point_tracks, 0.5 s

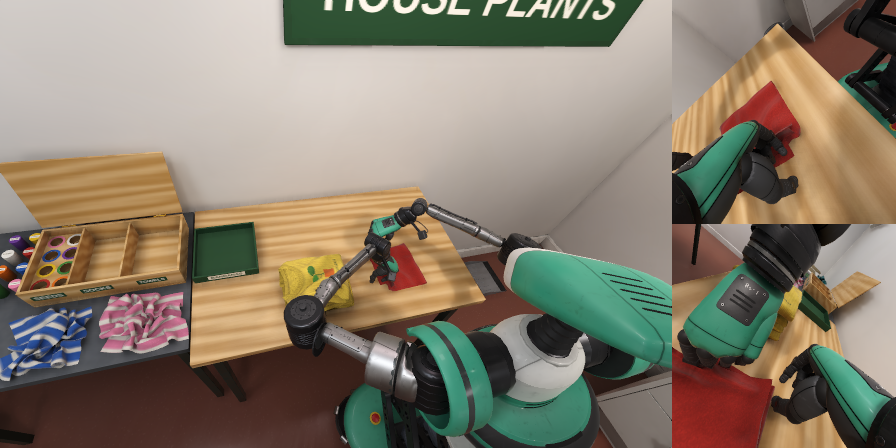R 149 81 1150, -19 63 75, -96 4 -28, 11, tips 15 28 125, 15 65 126, 7 43 74, -10 41 66, -22 39 60. L 151 199 1096, -36 65 67, -88 -1 -47, 20, tips 15 -22 124, 15 -71 125, 6 -44 74, -10 -40 66, -22 -39 59. Base. Camera 971, 10 -64 -76
0: (384.8, 224.4, 1.060)
1: (378.7, 244.3, 1.154)
2: (371.0, 244.8, 1.146)
3: (0.015, 0.028, 0.125)
4: (0.015, 0.065, 0.126)
5: (0.007, 0.043, 0.074)
6: (-0.010, 0.041, 0.066)
7: (-0.022, 0.039, 0.060)
10: (393.9, 259.7, 1.016)
11: (372.7, 279.3, 1.086)
12: (381.9, 278.5, 1.105)
13: (0.015, -0.022, 0.124)
14: (0.015, -0.071, 0.125)
15: (0.006, -0.044, 0.074)
16: (-0.010, -0.040, 0.066)
17: (-0.022, -0.039, 0.059)
base: (0.000, 0.000, 0.000)

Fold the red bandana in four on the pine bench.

0: (384.8, 224.3, 1.060)
1: (378.7, 244.3, 1.154)
2: (371.0, 244.8, 1.146)
4: (0.015, 0.066, 0.126)
7: (-0.021, 0.039, 0.059)
10: (395.4, 263.1, 1.009)
11: (374.0, 282.7, 1.079)
12: (383.2, 281.7, 1.098)
14: (0.014, -0.071, 0.125)
15: (0.006, -0.043, 0.075)
17: (-0.021, -0.039, 0.059)
